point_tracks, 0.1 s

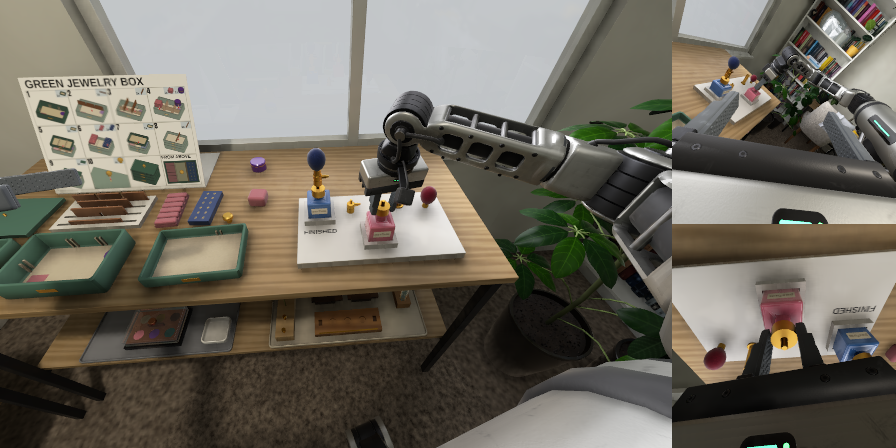R 99 -37 561, -3 56 83, -97 18 -16, 31. L -308 -38 272, 92 -23 33, 39 30 -87, 110. Camera 1254, 0 -69 -72
0: (394.1, 163.4, 0.462)
1: (392.9, 203.7, 0.566)
2: (370.3, 207.7, 0.557)
10: (-139.4, 211.2, 0.233)
11: (-12.3, 199.9, 0.216)
12: (67.2, 176.8, 0.329)

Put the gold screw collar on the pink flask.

0: (394.4, 164.4, 0.465)
1: (391.9, 204.9, 0.567)
2: (372.0, 208.5, 0.560)
10: (-139.5, 211.4, 0.233)
11: (-12.1, 199.9, 0.216)
12: (67.1, 176.8, 0.329)
